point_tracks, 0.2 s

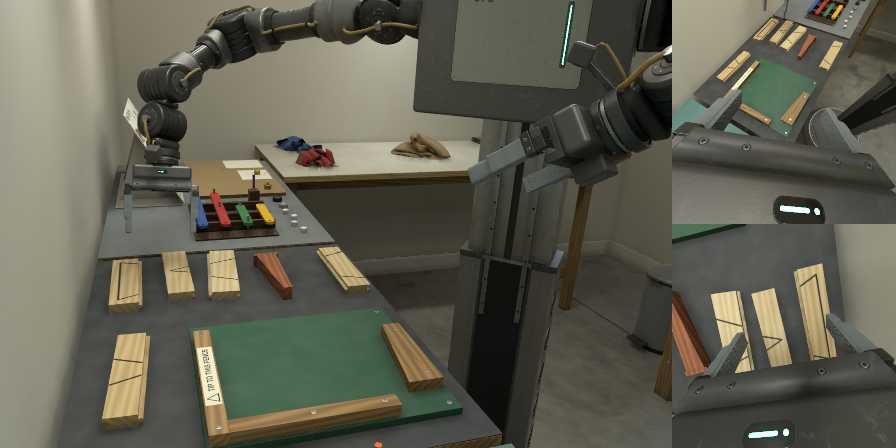R -345 6 1135, 1 100 -7, -95 -1 -32, 110. L 206 -55 683, -64 36 68, 74 4 67, 110. Base. Camera 1361, 4 -95 -32
0: (161.1, 166.1, 1.144)
1: (194.2, 226.6, 1.156)
2: (125.4, 225.9, 1.114)
10: (604.7, 129.8, 0.602)
11: (535.4, 181.7, 0.727)
12: (476.6, 171.4, 0.640)
base: (0.000, 0.000, 0.000)

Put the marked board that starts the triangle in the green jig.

0: (166.7, 175.0, 1.177)
1: (202.2, 231.7, 1.187)
2: (135.7, 234.8, 1.146)
10: (605.4, 129.7, 0.601)
11: (536.0, 181.6, 0.726)
12: (477.2, 171.3, 0.639)
base: (0.000, 0.000, -0.001)
